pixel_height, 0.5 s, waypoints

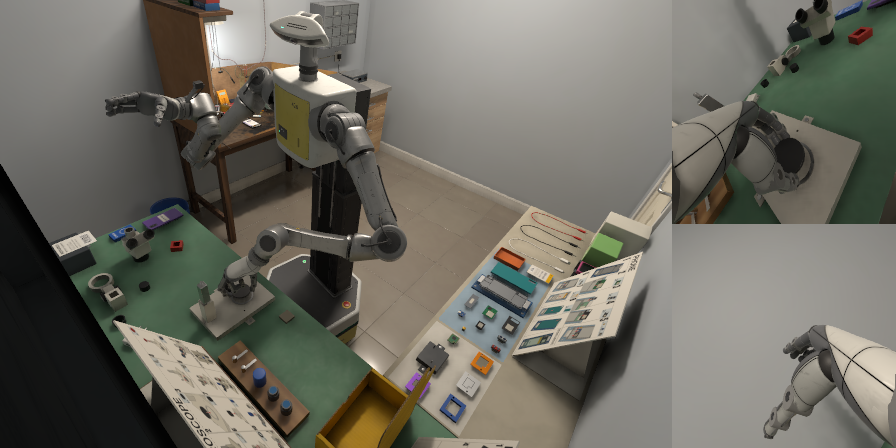R -510 401 933, -6 -4 -100, -96 -27 6, 104, tips 9 -10 133, 25 112 135, 7 113 135, -11 113 131. L -246 906 774, 0 100 0, 95 0 30, 53, tips 13 -16 134, 26 -85 135, 6 -85 135, -11 -46 60. Base. Camera 956, 4 62 78, 100 -7 0

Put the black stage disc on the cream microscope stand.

R134111555500500500500 L241290042499500501485t501485499i499507500m500507499r500501500
